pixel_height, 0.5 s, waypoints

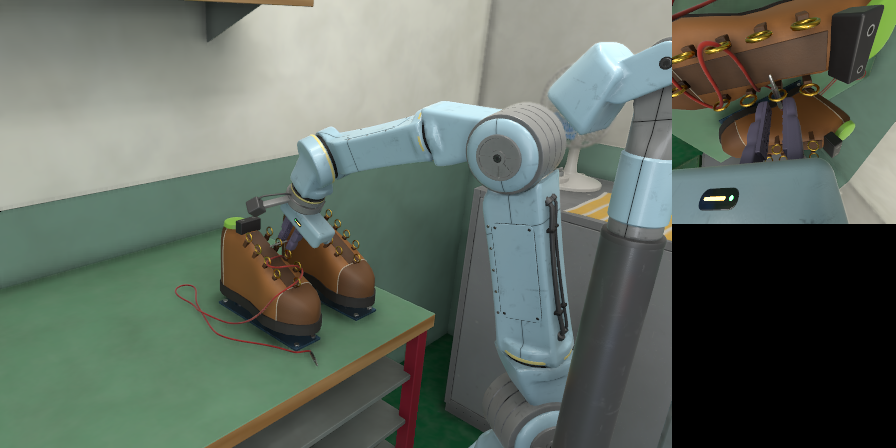R -74 398 971, -35 88 33, -63 -48 61, 15. Base. Camera 563, 2 36 93, 100 -5 0

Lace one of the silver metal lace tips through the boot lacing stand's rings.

R274234175507505493509 B500500500
